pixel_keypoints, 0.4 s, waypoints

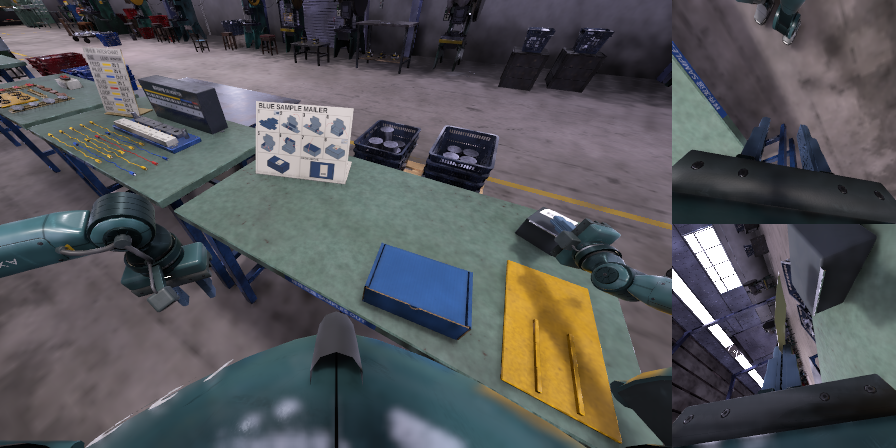R 597 -7 602, 20 -57 80, -16 78 60, 0. L -275 140 444, 1 69 73, -94 25 -23, 39. Base. Head 0 46. Camera 585, 0 -70 -72

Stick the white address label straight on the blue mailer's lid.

R752542487720493494717499486 L327553501 B500500500
